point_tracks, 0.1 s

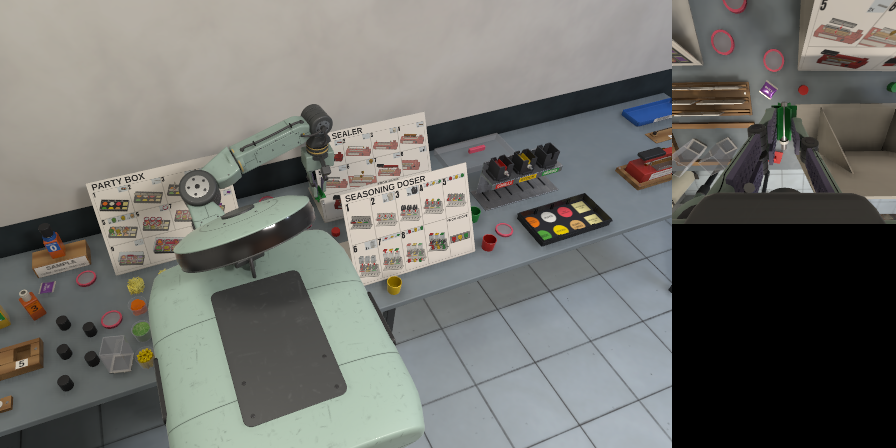R -53 -111 1611, 0 68 73, 94 -25 23, 18. Base. Camera 2107, 0 -69 -72
0: (316.5, 155.7, 1.522)
1: (311.4, 187.7, 1.606)
2: (323.4, 184.8, 1.615)
base: (0.000, 0.000, 0.000)

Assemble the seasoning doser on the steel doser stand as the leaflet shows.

0: (316.6, 155.6, 1.522)
1: (311.9, 187.6, 1.606)
2: (323.0, 184.8, 1.615)
base: (-0.001, -0.032, 0.000)
